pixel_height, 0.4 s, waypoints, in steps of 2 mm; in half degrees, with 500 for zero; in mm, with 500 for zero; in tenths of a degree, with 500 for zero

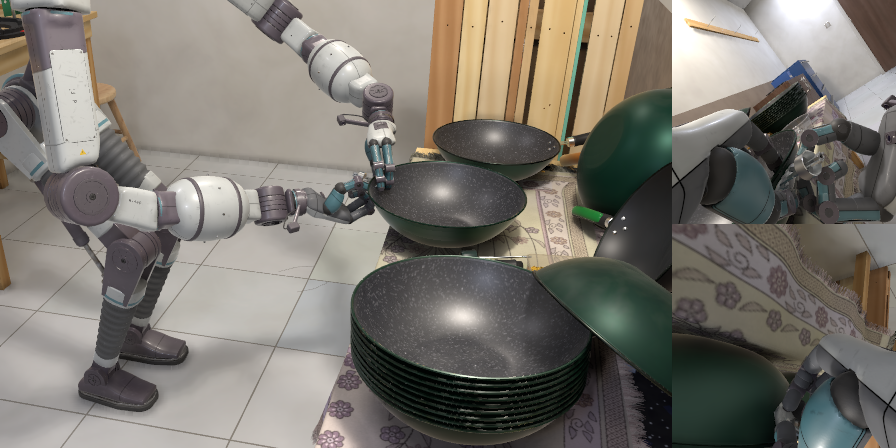R 100 714 1572, 82 -56 7, 48 76 44, 4, tips 24 41 134, 27 75 135, 9 54 93. L 121 718 1600, 8 86 -50, -5 51 86, 5, tips 26 -54 152, 27 -95 155, 6 -64 150. Base. Camera 1347, 1 46 89, 100 -2 0

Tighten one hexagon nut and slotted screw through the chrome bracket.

R372185317500500500501t500499500i500500500m500500500 L380184314499499500495t497495497i500501500m501502498 B501500500
